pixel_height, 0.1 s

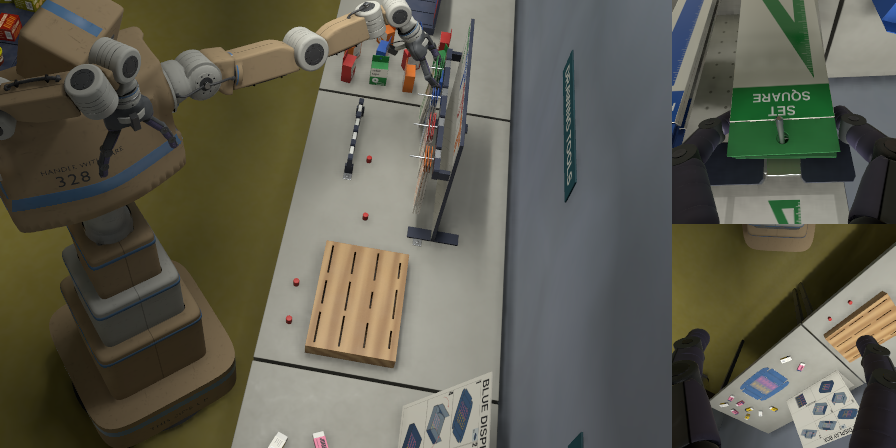R -304 1192 979, 5 100 -8, 84 0 55, 126, tips 0 -74 146, 0 74 147. L 386 1485 1560, 59 80 -9, 16 0 99, 77, tips 0 49 146, 0 -45 147. Base. Camera 1729, 6 82 57, 100 -7 0

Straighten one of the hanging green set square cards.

R138155537 L436073244500500500485t500491500i500513499 B500500500
